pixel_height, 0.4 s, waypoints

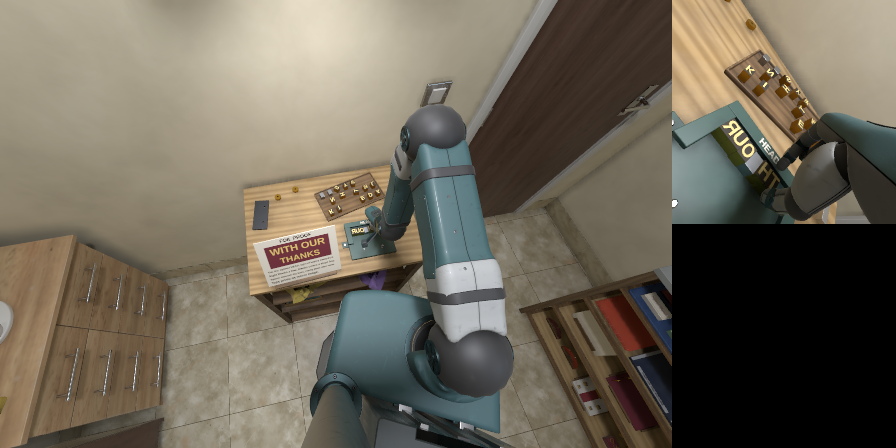R 140 902 446, 15 99 3, -32 2 95, 15, tips 15 26 124, 15 67 125, 6 44 64. Base. Head 14 63. Camera 950, 0 89 45, 100 0 0

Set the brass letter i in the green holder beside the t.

R357213068490509512501t500500500m500498508 B500500499 E499500
